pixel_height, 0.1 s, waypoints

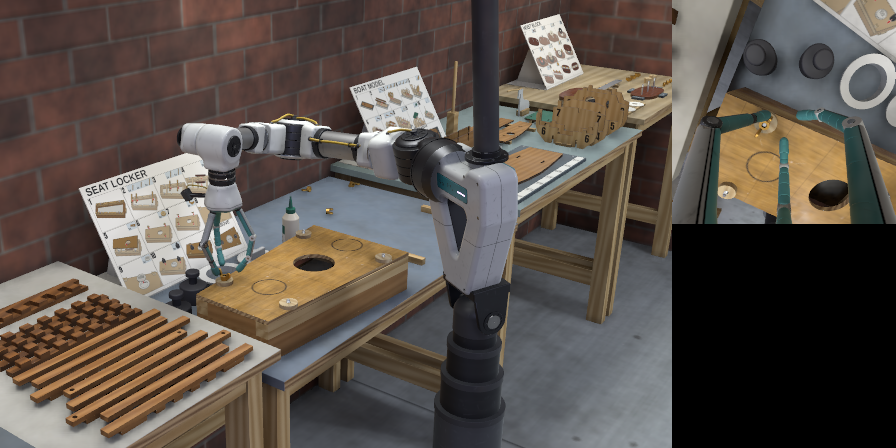R -242 844 1826, 0 100 0, 59 0 81, 46, tips 0 -29 200, 25 14 199, -26 15 199. Base. Camera 971, 0 37 93, 100 -1 0

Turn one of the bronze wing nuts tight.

R228266126500523500498t500502499i499499500m501500500 B500500500
